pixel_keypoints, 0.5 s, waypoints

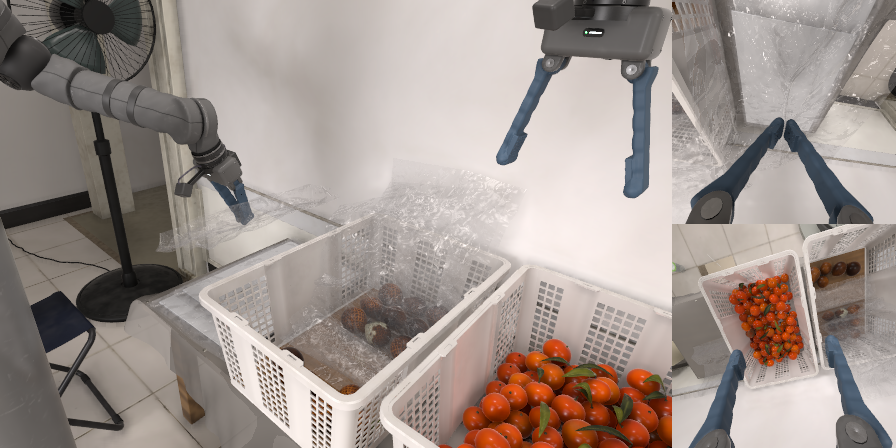R 259 -63 483, -3 91 42, -68 -33 65, 124. L -207 -18 968, 25 70 67, -75 -30 59, 2. Camera 624, 3 -91 -42

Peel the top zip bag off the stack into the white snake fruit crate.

R758246500800441500668394500 L365334413387408423395412418
